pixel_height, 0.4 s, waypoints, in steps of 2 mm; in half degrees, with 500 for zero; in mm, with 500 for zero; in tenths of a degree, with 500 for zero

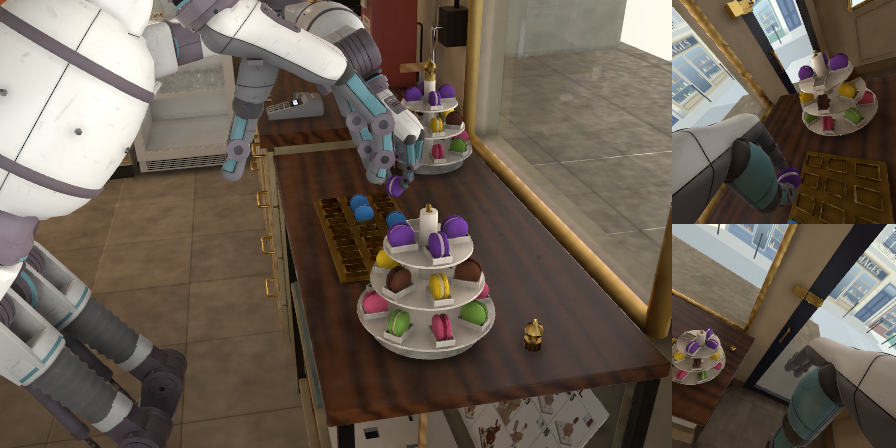R -42 261 618, -1 100 0, 100 1 3, 119, tips 21 -14 152, 30 130 154, 6 130 155. L 101 544 1197, -1 100 0, -79 0 61, 9, tips 21 -36 153, 24 -76 155, 9 -55 81. Base. Camera 1563, -2 47 88, 100 4 0

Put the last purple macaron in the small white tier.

R303162651500500500500t500500500i500500500m500500500 L408181535501440499491t501494499i501507498m500500500 B500500500
